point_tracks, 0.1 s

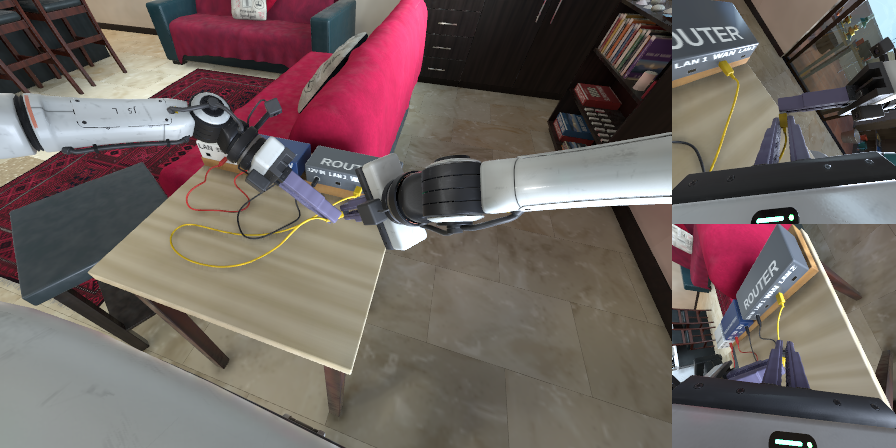R 26 -26 530, -38 3 93, 38 92 12, 7. L -10 -18 522, 75 59 29, 38 -3 -92, 14. Base. Camera 484, 0 -67 -75
0: (382.1, 203.6, 0.419)
1: (346.1, 203.0, 0.528)
2: (351.3, 216.0, 0.532)
10: (277.9, 172.6, 0.486)
11: (333.1, 213.1, 0.506)
12: (326.5, 214.1, 0.537)
base: (0.000, 0.000, 0.000)

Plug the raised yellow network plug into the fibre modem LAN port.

0: (382.2, 203.6, 0.419)
1: (344.2, 198.4, 0.527)
2: (353.2, 220.5, 0.533)
10: (277.9, 172.6, 0.486)
11: (331.7, 213.3, 0.512)
12: (327.8, 213.9, 0.531)
